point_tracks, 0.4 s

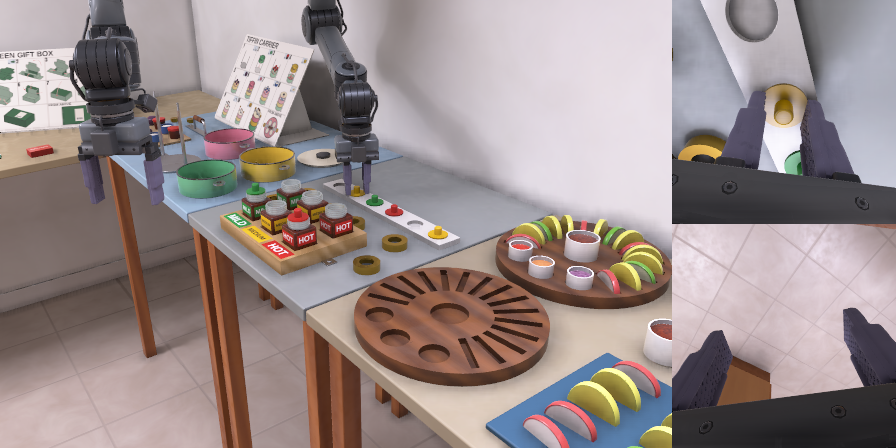R -337 -47 1028, 5 93 38, 98 2 -18, 94. L 49 -84 1482, 3 91 42, 99 -7 9, 32. Base. Camera 573, -3 -91 -42
0: (112.6, 120.7, 0.983)
1: (93.6, 193.5, 1.038)
2: (158.8, 194.6, 1.017)
10: (355.4, 137.1, 1.432)
11: (367.1, 186.1, 1.484)
12: (345.1, 187.6, 1.480)
base: (0.000, 0.000, 0.000)

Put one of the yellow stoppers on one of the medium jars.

0: (112.7, 120.9, 0.983)
1: (93.6, 193.7, 1.038)
2: (158.9, 194.8, 1.017)
10: (355.4, 137.1, 1.432)
11: (360.5, 186.5, 1.483)
12: (351.9, 187.1, 1.482)
